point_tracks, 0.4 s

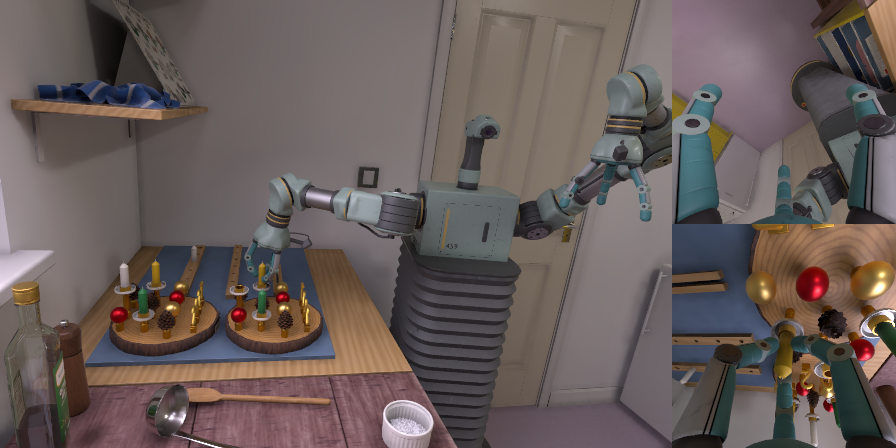R -195 131 1088, -31 89 33, -41 19 -89, 17, tips 0 -15 146, 16 9 146, -13 9 146. L 572 -41 880, -8 96 27, -100 -8 -1, 142, tips 0 82 147, 71 -41 147, -71 -41 147. Base. Camera 568, 8 -96 -27
0: (273.0, 232.5, 1.048)
1: (265.2, 270.4, 1.105)
2: (257.3, 274.6, 1.072)
3: (0.000, -0.015, 0.146)
4: (0.016, 0.009, 0.146)
5: (-0.013, 0.009, 0.146)
10: (616.8, 147.6, 0.848)
11: (564.5, 201.0, 0.879)
12: (639.3, 207.1, 0.881)
13: (0.000, 0.082, 0.147)
14: (0.071, -0.041, 0.147)
15: (-0.071, -0.041, 0.147)
base: (0.000, 0.000, 0.000)

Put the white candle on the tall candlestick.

0: (273.1, 227.9, 1.045)
1: (266.6, 265.5, 1.107)
2: (256.1, 270.9, 1.064)
3: (0.000, -0.022, 0.146)
4: (0.020, 0.012, 0.146)
5: (-0.019, 0.012, 0.146)
10: (616.8, 147.6, 0.847)
11: (564.5, 201.0, 0.879)
12: (639.2, 207.1, 0.881)
